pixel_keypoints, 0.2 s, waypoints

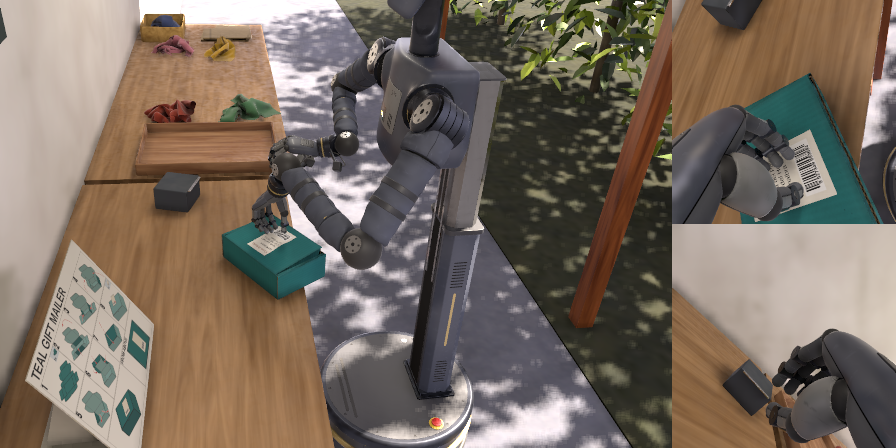R -177 -174 1914, -70 54 48, -72 -49 -49, 16, tips 15 31 124, 21 63 125, 4 63 125, -13 63 121, -28 65 109. L -158 9 1744, 19 88 43, 77 14 -63, 24, tips 15 -27 125, 21 -66 125, 4 -66 125, -12 -67 122, -27 -69 109. Base. Camera 1062, 5 -85 -53

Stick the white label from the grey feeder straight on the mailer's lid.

R467377500t500500500i500500501m500500500r500500500l500500500 L438444498451505501441501498t500500500i500500500m500500500r500499500l499500500 B500500500
